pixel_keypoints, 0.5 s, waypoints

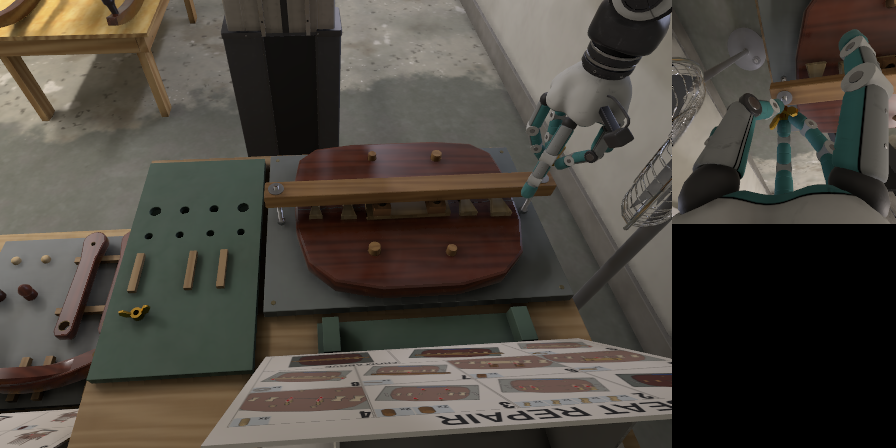R 335 -105 642, -1 61 79, -54 -67 51, 12, tips 0 -14 146, 89 -29 145, 8 11 146, -9 12 146, -89 -29 145. Base. Camera 1435, 1 -61 -79

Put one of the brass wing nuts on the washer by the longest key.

R754296503721403508711392498t500507496i499500500m498497499r502493496l501500501 B500500500
